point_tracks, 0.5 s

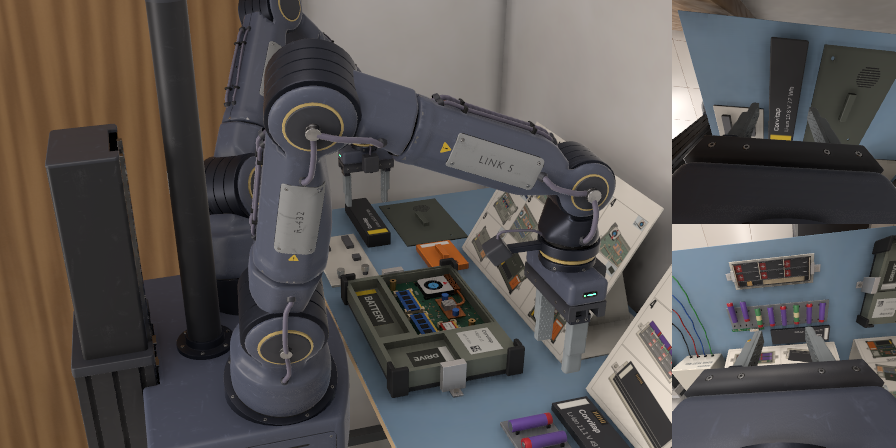R 271 149 1026, 3 89 45, -25 -43 87, 60. L 66 -57 1828, 3 89 45, 97 -14 21, 70. Base. Camera 845, -3 -89 -45
0: (565.3, 259.4, 0.972)
1: (572.4, 363.7, 0.991)
2: (540.9, 327.2, 1.061)
10: (364.7, 145.3, 1.774)
11: (385.1, 194.0, 1.838)
12: (345.5, 199.4, 1.819)
base: (0.000, 0.000, 0.000)

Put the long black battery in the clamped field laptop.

0: (565.4, 259.4, 0.972)
1: (572.5, 363.8, 0.991)
2: (541.0, 327.3, 1.061)
10: (364.9, 152.0, 1.780)
11: (385.3, 200.3, 1.843)
12: (345.7, 205.8, 1.824)
